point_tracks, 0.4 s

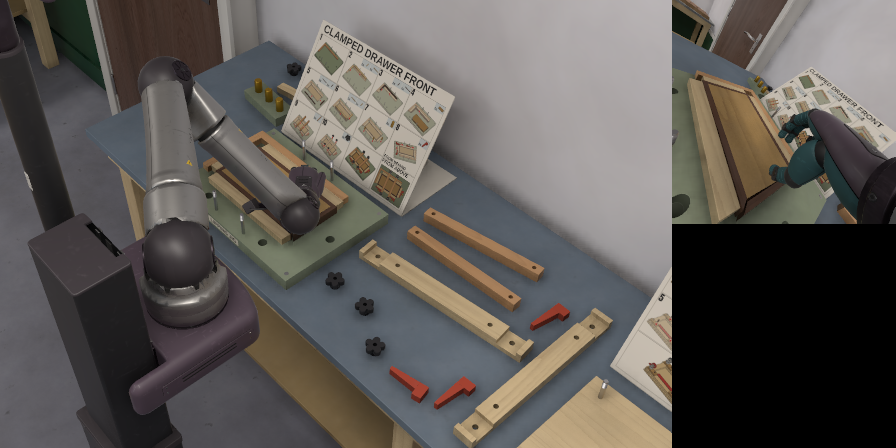R -77 -61 1948, 2 32 95, 3 -95 31, 44, tips 15 17 124, 23 76 125, 7 76 125, -10 40 66, -21 39 59. Base. Camera 1440, 0 -70 -71
0: (296.5, 174.9, 1.834)
1: (299.0, 208.9, 1.938)
2: (300.4, 181.4, 1.958)
3: (0.015, 0.017, 0.124)
4: (0.023, 0.076, 0.125)
5: (0.007, 0.076, 0.125)
6: (-0.010, 0.040, 0.066)
7: (-0.021, 0.039, 0.059)
base: (0.000, 0.000, 0.000)

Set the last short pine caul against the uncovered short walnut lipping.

0: (309.4, 136.9, 1.886)
1: (312.3, 175.9, 1.983)
2: (319.4, 151.0, 2.007)
6: (-0.010, 0.040, 0.065)
